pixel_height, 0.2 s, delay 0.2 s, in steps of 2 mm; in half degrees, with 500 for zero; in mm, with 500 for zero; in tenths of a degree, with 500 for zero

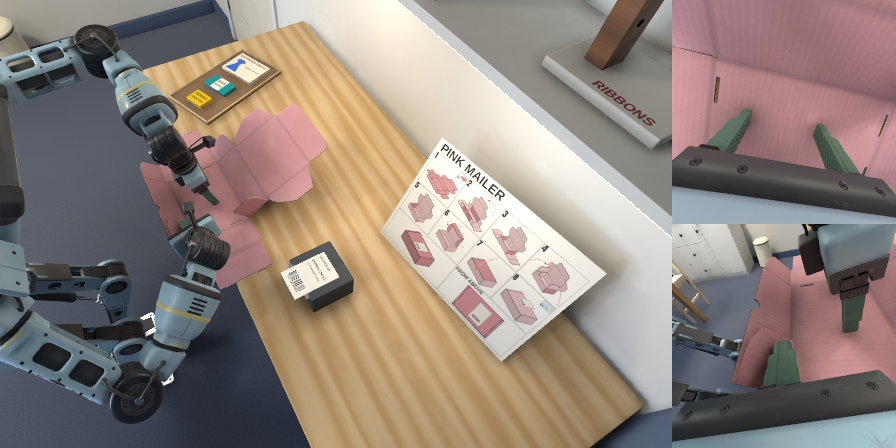R -389 894 573, -54 51 67, 77 -2 64, 0. L -358 917 706, 19 98 11, 50 0 -86, 84. Base. Camera 1694, 0 84 54, 100 0 0

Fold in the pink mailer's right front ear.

R204233405501512501540 L209192380502500502501 B500500500
